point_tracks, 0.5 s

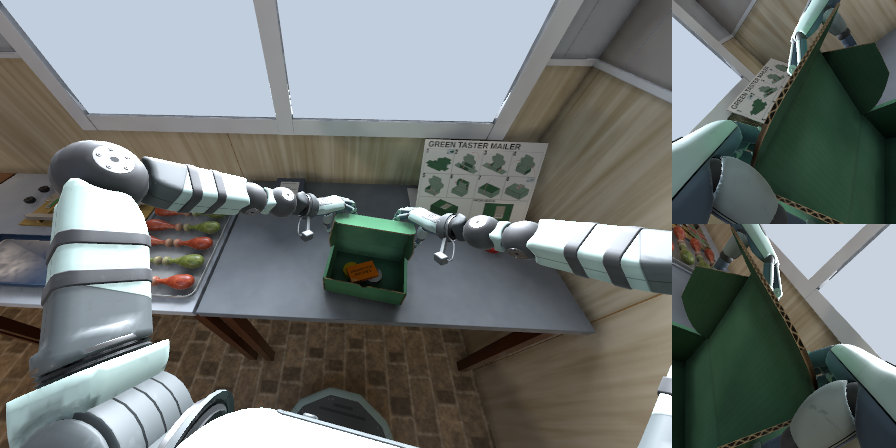R 189 23 647, -27 45 85, -55 -80 24, 72, tips 11 -4 104, 17 81 106, 3 81 105, -11 82 102. L 19 -5 671, 35 54 77, -80 59 -5, 72, tips 11 4 104, 18 -81 105, 3 -81 105, -10 -81 102. Base. Camera 696, 0 -65 -76
0: (430.3, 210.0, 0.545)
1: (413.9, 245.2, 0.636)
2: (393.2, 218.1, 0.658)
3: (0.011, -0.004, 0.104)
4: (0.017, 0.081, 0.106)
5: (0.003, 0.081, 0.105)
6: (-0.011, 0.082, 0.102)
10: (326.0, 194.9, 0.579)
11: (328.8, 231.0, 0.668)
12: (354.7, 211.9, 0.673)
13: (0.011, 0.004, 0.104)
14: (0.018, -0.081, 0.105)
15: (0.003, -0.081, 0.105)
16: (-0.010, -0.081, 0.102)
base: (0.000, 0.000, 0.000)

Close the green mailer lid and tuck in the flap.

0: (428.3, 209.9, 0.545)
1: (410.3, 242.5, 0.638)
2: (393.4, 220.3, 0.656)
3: (0.015, 0.001, 0.105)
4: (0.017, 0.080, 0.106)
10: (327.5, 195.4, 0.579)
11: (330.9, 230.9, 0.668)
12: (355.3, 212.7, 0.673)
13: (0.015, -0.001, 0.105)
14: (0.018, -0.080, 0.105)
